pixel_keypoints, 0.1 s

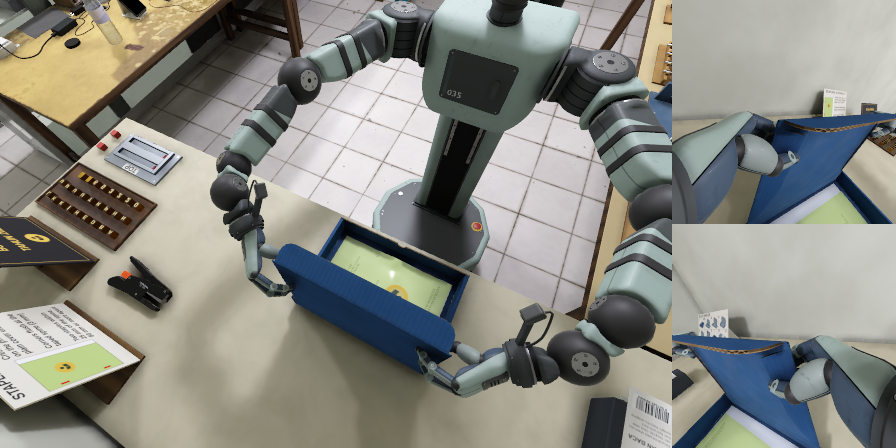R -78 100 610, 87 47 17, -37 83 -42, 12, tips 12 29 103, 17 53 104, 3 54 104, -11 53 102. L 143 199 534, -70 -26 67, 60 -72 35, 2, tips 12 -32 104, 22 -47 105, 4 -47 104, -11 -46 101. Base. Camera 1606, -6 -48 -87

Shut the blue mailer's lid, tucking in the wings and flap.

R396538496459576492453591500t502511496i500496499m500497499r500498500 L665750500591676499585690502t503474487i495514493m500507496r500504498 B500500500
